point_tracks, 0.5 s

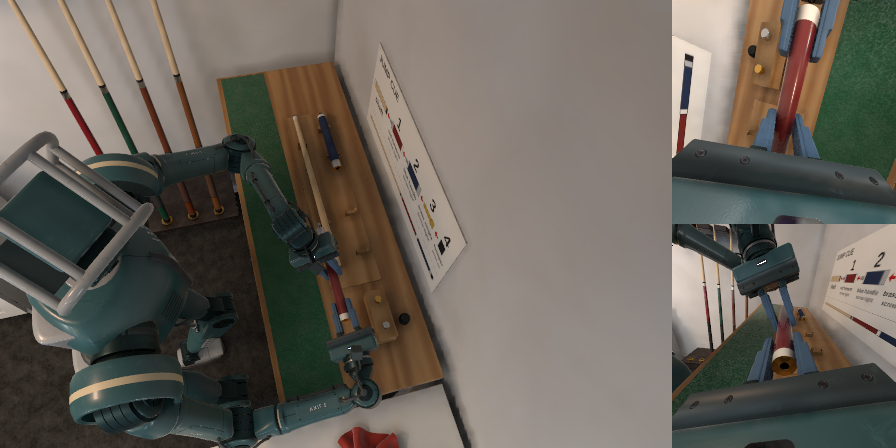R 14 198 1124, -26 -86 44, 92 -35 -14, 26. L -9 121 1166, 45 57 69, -88 40 25, 23. Base. Camera 1217, 5 -47 -88
0: (354.8, 353.8, 1.071)
1: (332.1, 308.1, 1.128)
2: (349.6, 301.9, 1.121)
10: (307.9, 245.6, 1.084)
11: (324.0, 274.5, 1.171)
12: (339.1, 268.2, 1.161)
base: (0.000, 0.000, 0.000)

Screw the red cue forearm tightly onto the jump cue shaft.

0: (354.9, 353.9, 1.071)
1: (337.1, 306.4, 1.126)
2: (344.7, 303.7, 1.123)
10: (307.8, 245.6, 1.084)
11: (321.0, 275.8, 1.174)
12: (342.2, 266.9, 1.158)
